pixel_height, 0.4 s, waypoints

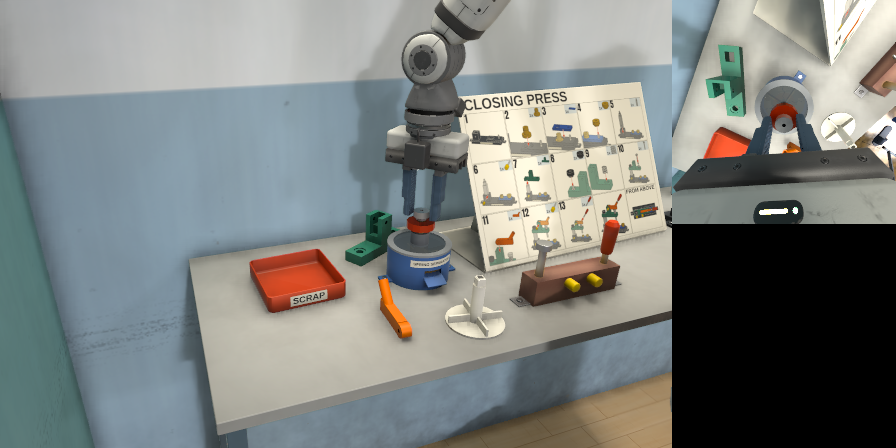R 132 293 717, 0 100 0, 85 0 -53, 32. Camera 408, 0 40 91, 100 0 0

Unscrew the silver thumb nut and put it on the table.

R421208115499605501500
